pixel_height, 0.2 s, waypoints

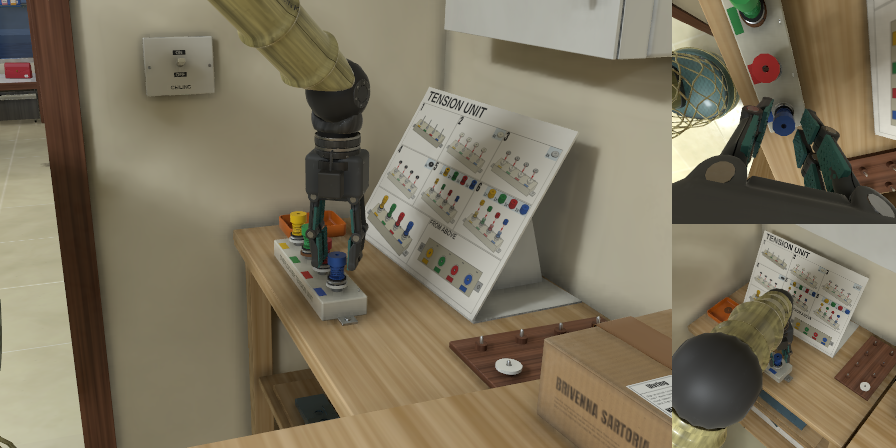R 4 393 1011, 0 100 0, 97 0 -23, 39. Camera 443, 0 33 94, 100 0 0

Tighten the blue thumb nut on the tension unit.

R336251050500500500502
